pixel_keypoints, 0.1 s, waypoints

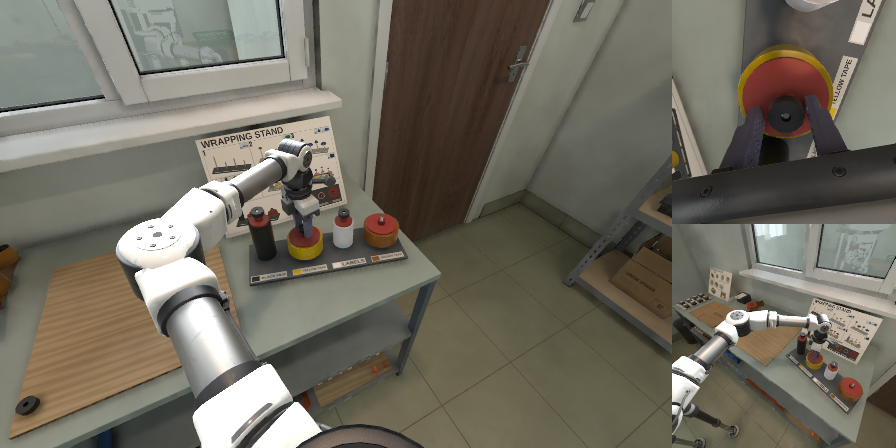R -90 11 814, 1 73 68, 60 54 -59, 41. Base. Camera 660, 0 -74 -67

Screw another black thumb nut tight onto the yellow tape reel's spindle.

R463452501460498496474512504 B500499500
